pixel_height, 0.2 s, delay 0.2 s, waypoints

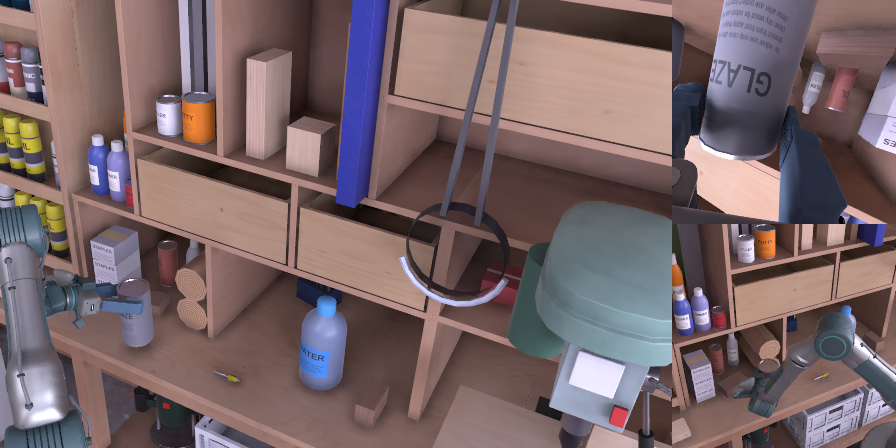R -482 1035 1395, 71 26 66, -68 -1 74, 85. Camera 1204, 4 49 87, 100 -8 0

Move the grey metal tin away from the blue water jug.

R117292153500499499490
